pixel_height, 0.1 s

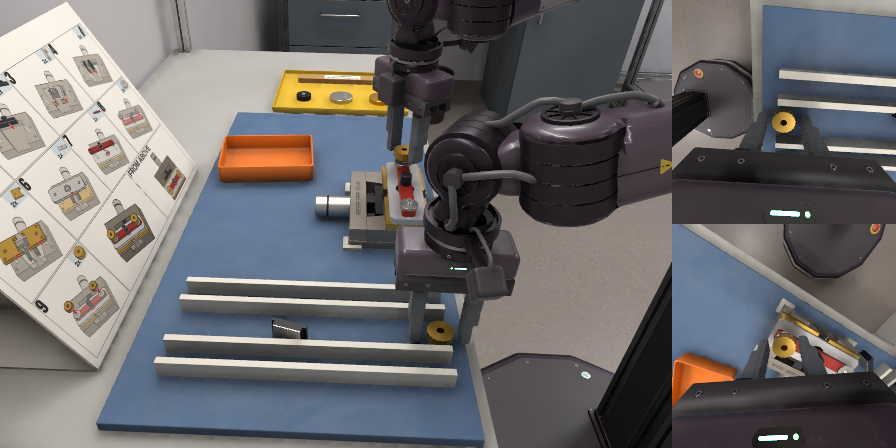R 106 355 680, 0 100 0, 55 0 -84, 38. L 120 421 392, 0 100 0, -100 0 5, 42. Base. Camera 450, 1 59 81, 100 -2 0

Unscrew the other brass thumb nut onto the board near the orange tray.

R404147096500520500462 L439328029 B500500500
